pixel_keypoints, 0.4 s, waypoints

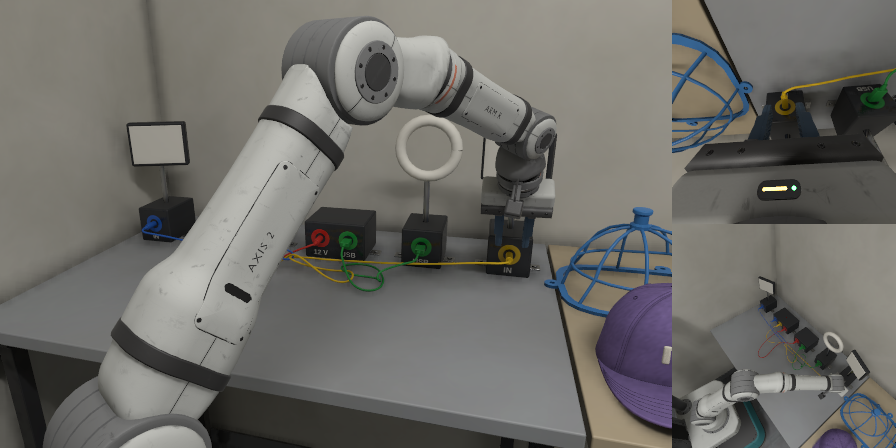R 312 26 910, 15 73 67, -96 -7 28, 34. Base. Camera 417, -2 -95 -32

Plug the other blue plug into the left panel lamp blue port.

R684416419694506426659502427 B500500500
